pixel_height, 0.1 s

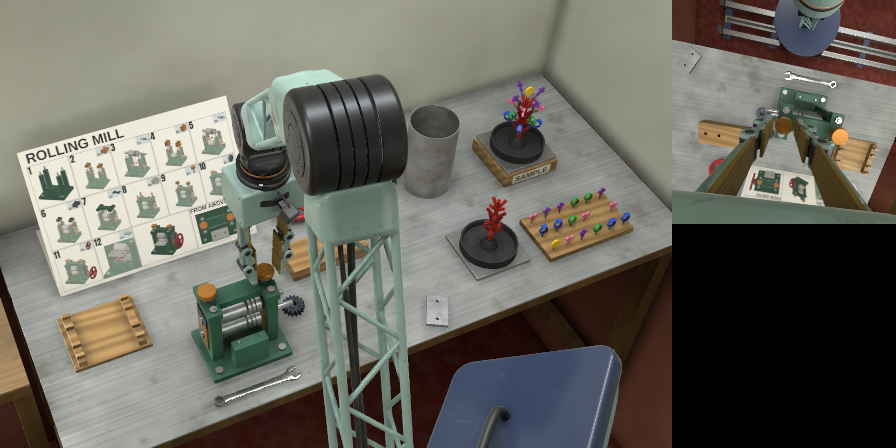R -68 1411 1170, 0 100 0, -87 0 -49, 43. Base. Camera 1611, 3 74 67, 100 -4 0

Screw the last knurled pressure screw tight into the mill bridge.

R264264201500495500500 B500500500
